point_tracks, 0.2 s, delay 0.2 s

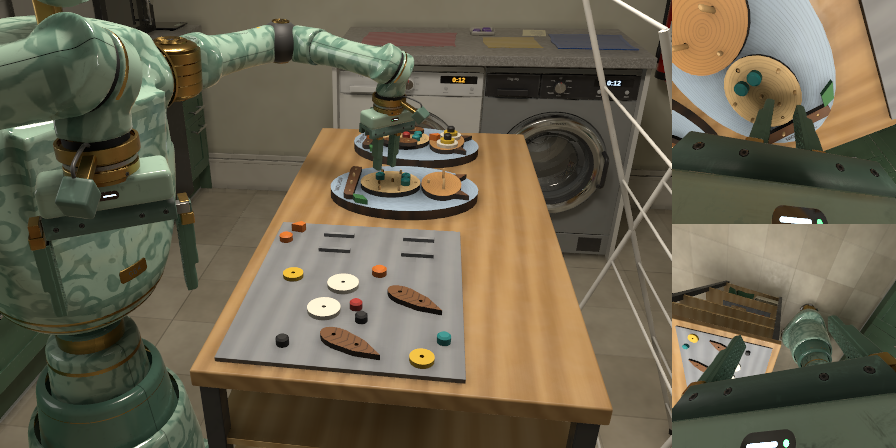R -201 61 607, 2 89 45, -94 18 -30, 110. L 105 -133 1361, -3 85 52, -85 26 -47, 27. Base. Camera 594, -2 -89 -45
0: (102.2, 170.5, 0.553)
1: (193.7, 272.9, 0.627)
2: (53.4, 301.1, 0.588)
10: (387.4, 108.5, 1.299)
11: (374.8, 163.6, 1.350)
12: (392.3, 158.9, 1.372)
base: (0.000, 0.000, 0.000)

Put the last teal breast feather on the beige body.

0: (102.6, 171.0, 0.553)
1: (194.0, 273.4, 0.627)
2: (53.8, 301.5, 0.587)
10: (396.1, 124.6, 1.201)
11: (383.2, 185.0, 1.245)
12: (404.1, 180.0, 1.267)
